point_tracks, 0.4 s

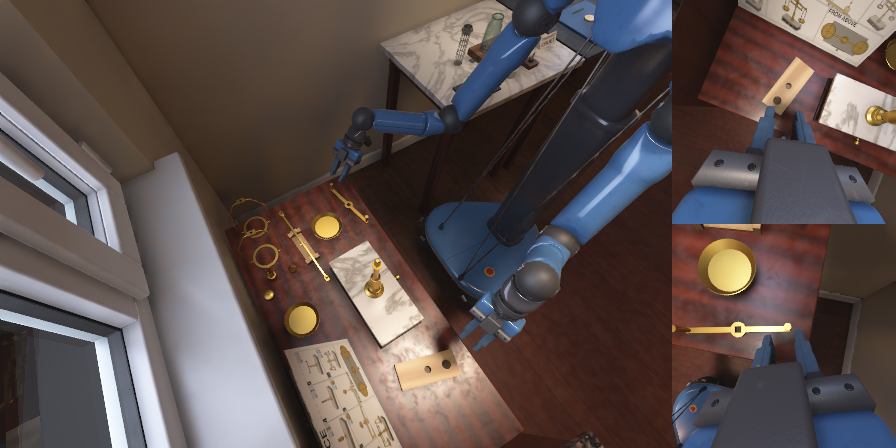R 7 -179 1214, -36 73 58, -76 -60 27, 30. L 322 271 788, -32 72 61, -67 -63 40, 27. Base. Camera 1054, -6 -48 -88
0: (349.8, 145.4, 1.144)
1: (342.2, 177.7, 1.207)
2: (331.8, 170.1, 1.221)
10: (502.9, 309.0, 0.714)
11: (462.9, 330.1, 0.797)
12: (479.6, 345.5, 0.779)
base: (0.000, 0.000, 0.000)

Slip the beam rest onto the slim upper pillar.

0: (347.7, 144.8, 1.146)
1: (339.2, 177.4, 1.204)
2: (330.2, 169.3, 1.224)
10: (502.6, 308.7, 0.714)
11: (462.7, 329.9, 0.798)
12: (479.4, 345.2, 0.779)
